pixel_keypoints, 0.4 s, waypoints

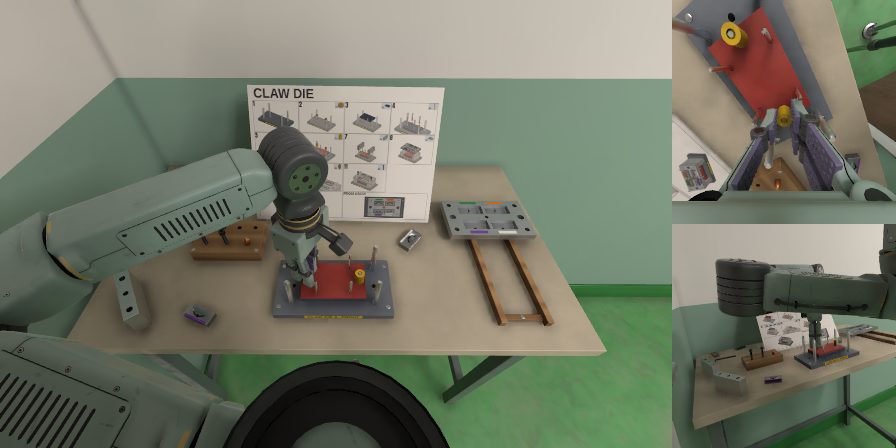R -54 86 548, 0 66 75, -50 65 -57, 16. Base. Head 0 49. Camera 545, 0 -66 -76

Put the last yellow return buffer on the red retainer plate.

R465509509474561505466579511 B500500500
